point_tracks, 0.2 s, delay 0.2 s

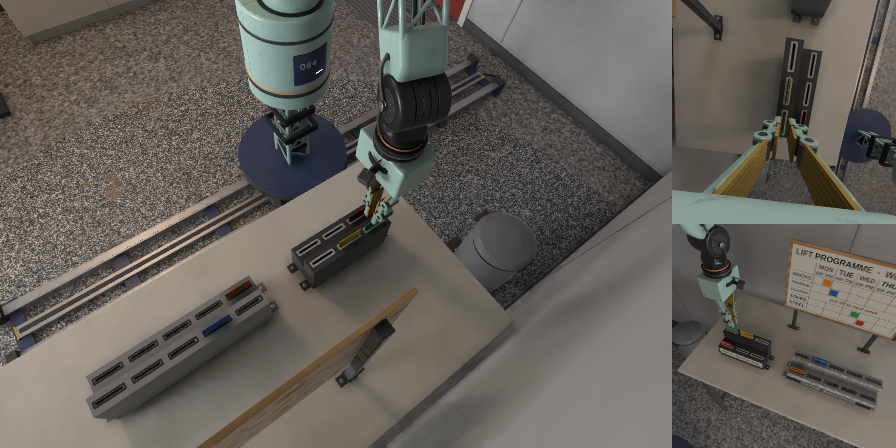R 89 -29 898, -8 46 88, -59 -74 33, 13. Base. Camera 971, 6 -45 -89
0: (385.0, 179.8, 0.792)
1: (379.6, 215.2, 0.892)
2: (370.4, 204.5, 0.903)
base: (0.000, 0.000, 0.000)

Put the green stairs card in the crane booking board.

0: (386.9, 181.3, 0.804)
1: (382.0, 215.7, 0.905)
2: (372.9, 205.1, 0.916)
